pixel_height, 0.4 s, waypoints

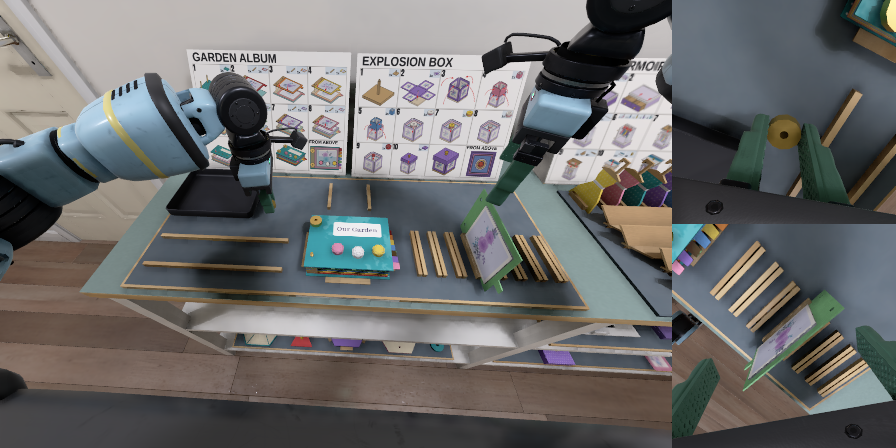R 259 224 282, 0 100 1, 54 0 84, 110. L -148 362 354, 0 100 0, 15 0 -99, 25. Base. Head 3 51. Camera 439, 0 78 63, 100 0 0

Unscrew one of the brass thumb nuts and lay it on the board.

R504172214500500500500 L270211037500521500494 B500500500
